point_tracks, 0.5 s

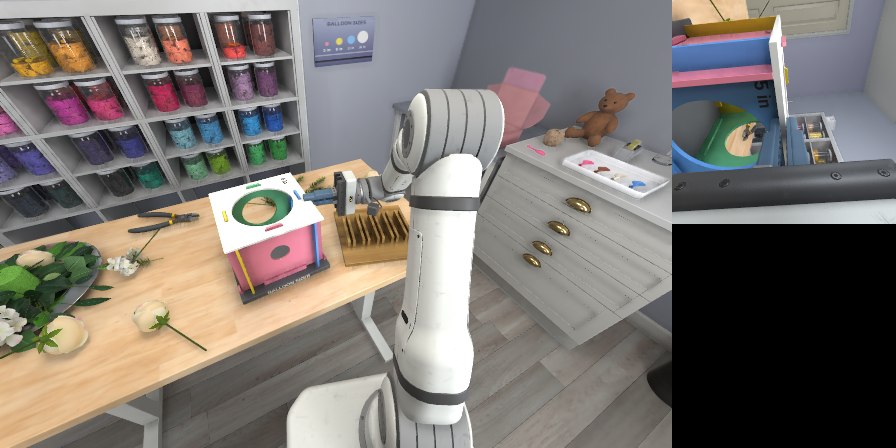R -71 -62 641, -97 17 -17, 0 -73 -69, 5. Camera 580, 0 -73 -69
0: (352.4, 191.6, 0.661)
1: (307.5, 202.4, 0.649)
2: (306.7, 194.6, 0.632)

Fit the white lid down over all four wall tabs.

0: (352.5, 191.5, 0.661)
1: (308.0, 205.6, 0.657)
2: (306.5, 191.0, 0.625)
